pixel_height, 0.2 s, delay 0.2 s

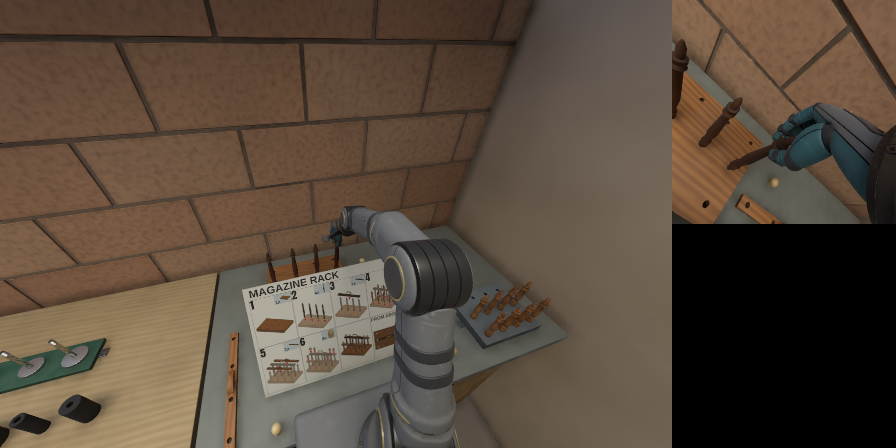R 4 527 579, -2 100 5, -28 -5 96, 11, tips 13 27 104, 21 50 105, 6 52 105. Base. Camera 720, 0 61 79, 100 0 0

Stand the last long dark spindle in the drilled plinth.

R337239196500500500489t501507498i498495499m500497499
